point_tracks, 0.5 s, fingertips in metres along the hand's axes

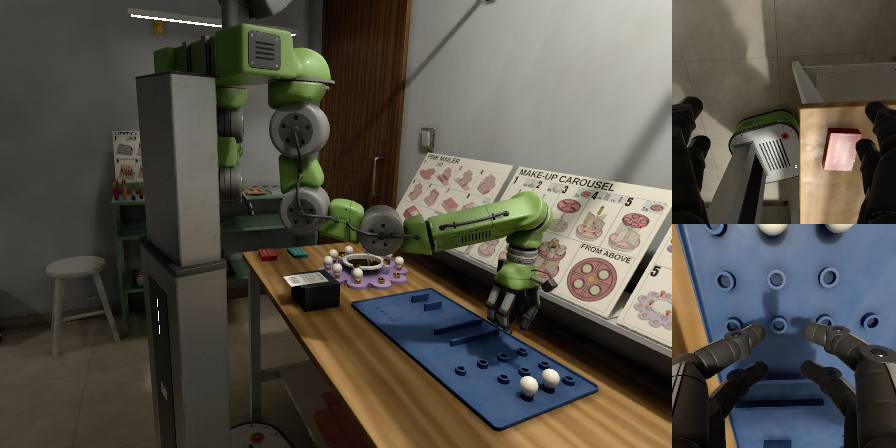R 390 222 937, -5 97 26, -90 7 -43, 29, tips 18 -22 147, 18 23 147, -18 22 147, -18 -22 146. L -410 -44 1654, -4 97 25, 94 -5 34, 126, tips 18 74 147, 18 -74 147, -18 -74 147, -18 74 147. Base. Camera 539, 4 -97 -25
0: (517.4, 271.8, 0.906)
1: (516.7, 320.1, 0.947)
2: (501.1, 323.8, 0.926)
3 thumb: (0.018, -0.022, 0.147)
4 index: (0.018, 0.023, 0.147)
5 middle: (-0.018, 0.022, 0.147)
6 ring: (-0.018, -0.022, 0.146)
10: (230.7, 181.8, 1.624)
11: (249.9, 211.2, 1.679)
12: (212.1, 212.7, 1.629)
13 thumb: (0.018, 0.074, 0.147)
14 index: (0.018, -0.074, 0.147)
15 middle: (-0.018, -0.074, 0.147)
16 ring: (-0.018, 0.074, 0.147)
base: (0.000, 0.000, 0.000)

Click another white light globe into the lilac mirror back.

0: (560.8, 304.0, 0.828)
1: (558.2, 355.2, 0.868)
2: (542.4, 360.3, 0.847)
6 ring: (-0.018, -0.022, 0.147)
10: (230.7, 181.8, 1.623)
11: (250.0, 211.1, 1.678)
12: (212.2, 212.6, 1.628)
